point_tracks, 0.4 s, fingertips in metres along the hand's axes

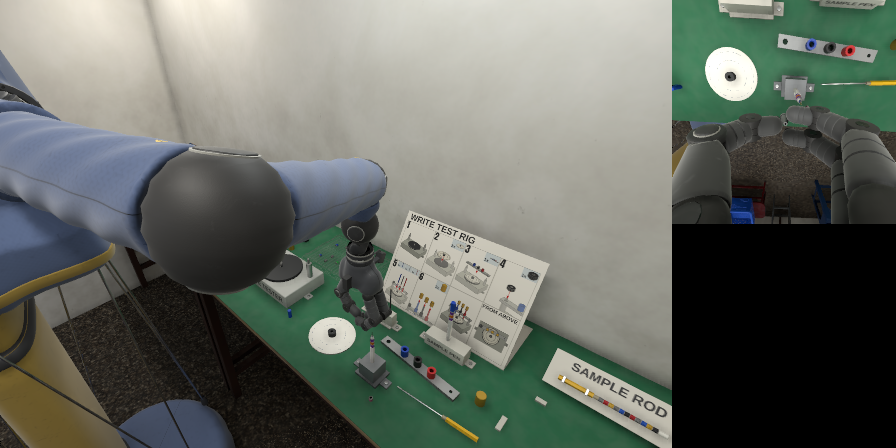R 59 226 886, 4 85 52, 70 35 -63, 1, tips 0 -14 159, 15 12 161, -15 9 160. Base. Camera 1653, -5 -85 -52
0: (359.3, 278.5, 0.823)
1: (356.3, 315.1, 0.892)
2: (362.9, 319.6, 0.879)
3 thumb: (0.000, -0.014, 0.159)
4 index: (0.015, 0.012, 0.161)
5 middle: (-0.015, 0.009, 0.160)
base: (0.000, 0.000, 0.000)

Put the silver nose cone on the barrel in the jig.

0: (369.0, 287.2, 0.816)
1: (365.9, 323.7, 0.884)
2: (372.2, 328.1, 0.871)
3 thumb: (0.000, -0.012, 0.158)
4 index: (0.015, 0.010, 0.160)
